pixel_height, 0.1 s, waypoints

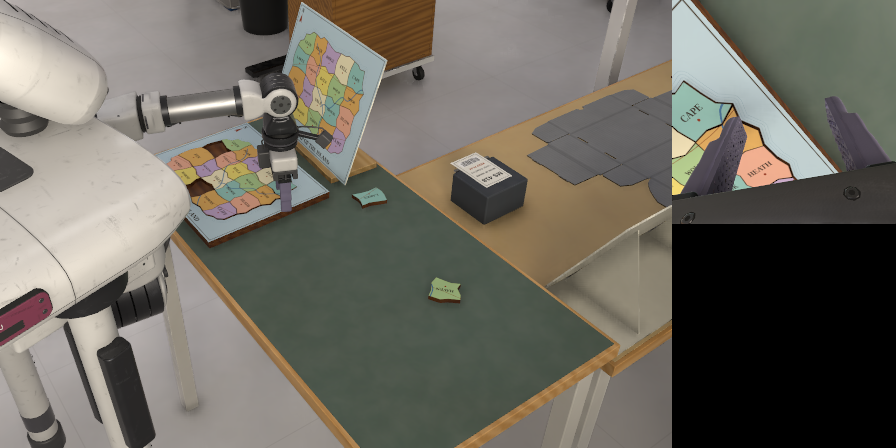R -109 911 1240, -1 100 1, 19 1 -98, 64. Base. Camera 973, 0 62 78, 100 1 0

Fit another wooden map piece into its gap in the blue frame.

R308205062500500499500 B500500500
